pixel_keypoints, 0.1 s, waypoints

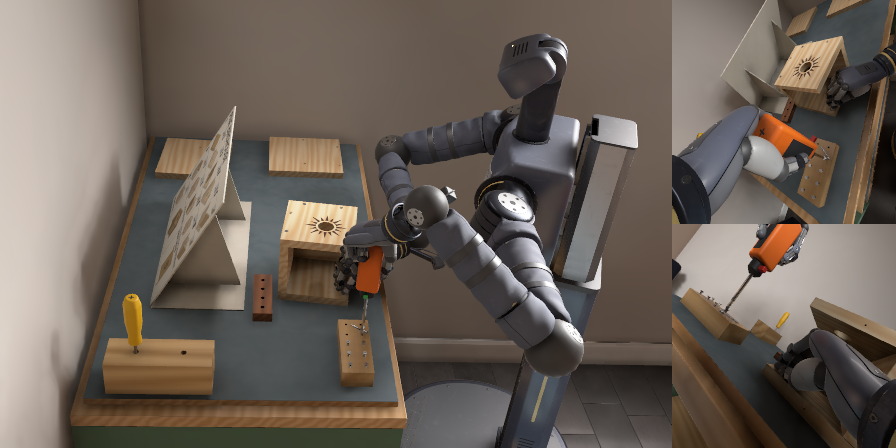R 24 139 1703, -62 78 -6, -44 -42 -79, 0, tips 14 53 121, 22 57 126, 3 55 127, -12 50 122, -28 49 109. L 57 86 1468, -10 83 55, 76 42 -49, 32, tips 34 -22 123, 21 -72 125, 6 -65 124, -10 -43 56, -22 -42 51. Base. Camera 1093, 8 -83 -55

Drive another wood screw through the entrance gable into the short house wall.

R543535502511604503507599503t502499501i499494498m501493497r500497499l500500500 L537490501537577503521565498t496468489i500520495m500512495r500500500l501501501 B500500500
